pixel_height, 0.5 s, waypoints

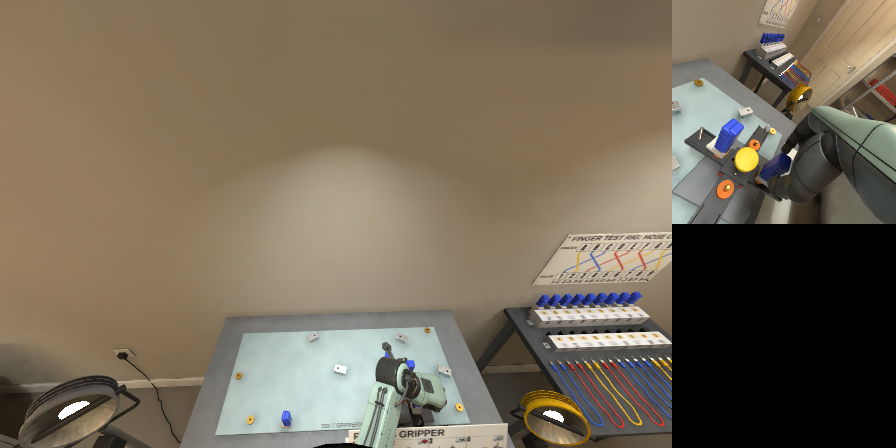R 267 898 289, 1 100 0, 100 -1 3, 24, tips 20 25 148, 20 86 150, 8 51 86, -13 50 75. Base. Camera 1070, 0 60 80, 100 0 0

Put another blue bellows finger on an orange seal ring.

R417390210499495500499t500501500i500499500m499501503r500498504 B500500500
